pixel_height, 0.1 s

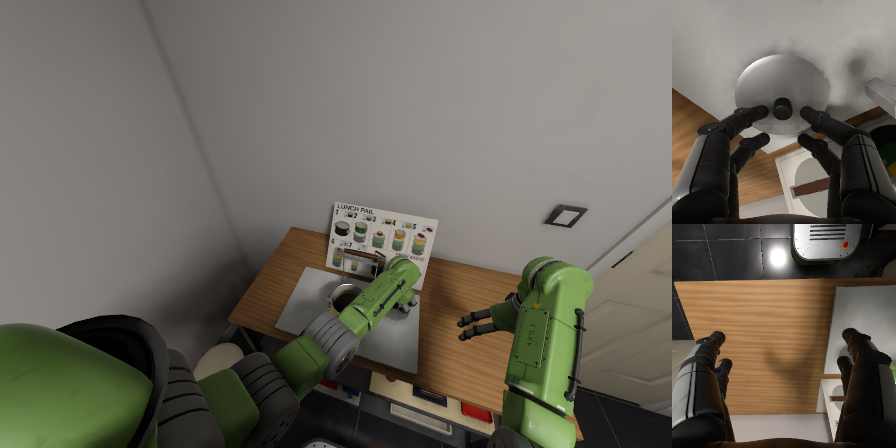R 406 605 245, 0 100 0, -96 0 29, 126, tips 18 -74 147, 18 74 147, -18 74 147, -18 -74 147. L 240 781 456, 18 97 19, -60 -5 80, 34, tips 19 25 147, 18 -25 147, -18 -25 147, -18 25 147. Base. Camera 823, 0 65 76, 100 0 0

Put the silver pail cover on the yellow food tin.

R492338218i500500500m500500500 L398300038500500500501t500500500i500500500m500500500r500499500 B500500500
